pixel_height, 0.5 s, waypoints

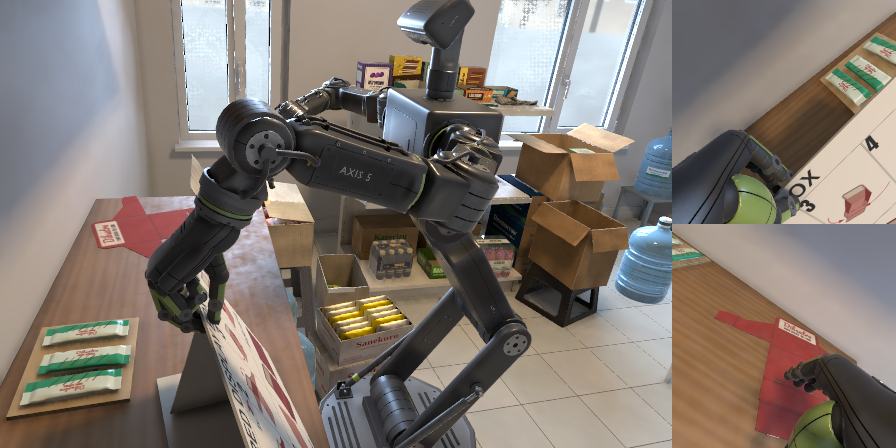R -204 471 1255, -4 99 -16, -94 -9 -32, 96, tips 15 -12 123, 21 106 124, 4 106 125, -13 107 122, -28 104 102. L -128 338 459, 23 97 6, 94 -23 25, 0, tips 16 -39 124, 23 -53 126, 6 -52 124, -10 -43 56, -22 -42 51. Base. Camera 597, 3 42 91, 100 -7 0

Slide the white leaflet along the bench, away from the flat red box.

R250183126500500500500t500500500r500500500 L204319259500500500500t500485494i498512495m500502499r500500500l500500500 B500500500
